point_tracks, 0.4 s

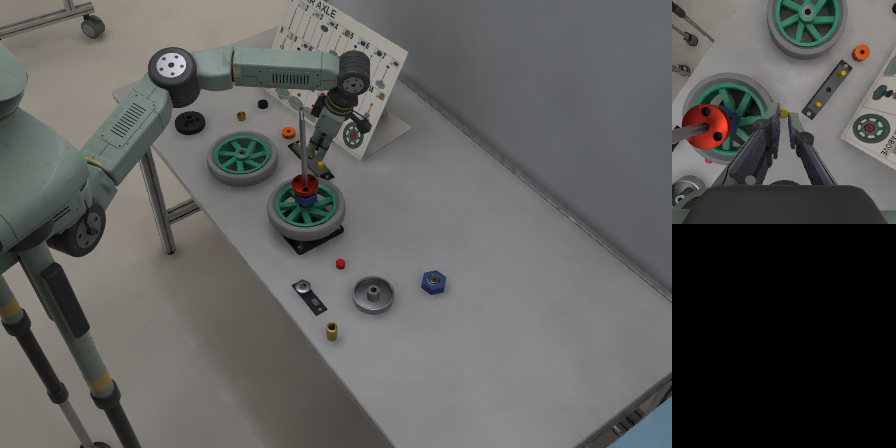R -42 -175 1725, -32 54 78, 31 -71 63, 10. Base. Camera 1334, 0 -66 -75
0: (333.2, 112.6, 1.632)
1: (314.5, 151.3, 1.715)
2: (318.8, 142.7, 1.734)
base: (0.000, 0.000, 0.000)

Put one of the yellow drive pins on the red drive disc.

0: (336.3, 109.0, 1.619)
1: (318.3, 150.5, 1.697)
2: (318.6, 144.6, 1.711)
